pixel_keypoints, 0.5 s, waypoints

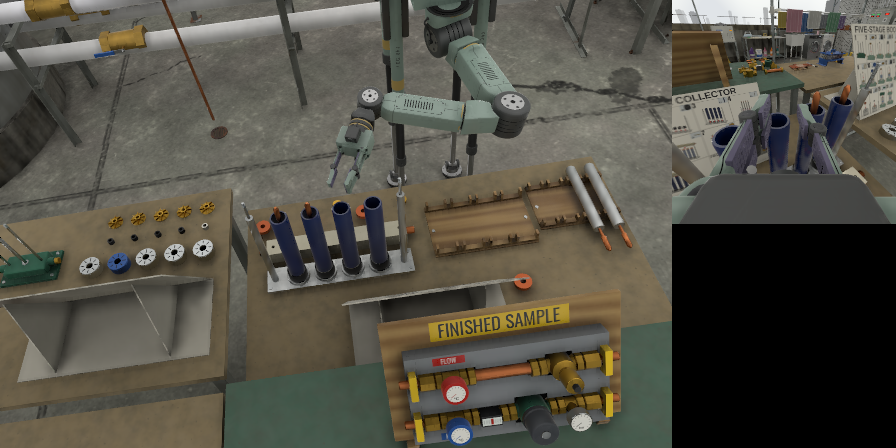R 11 -106 1319, -32 87 -39, -93 -21 30, 34. Base. Camera 2007, -13 -59 -79

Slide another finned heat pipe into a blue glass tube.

R583346466591418501569417498 B500500500
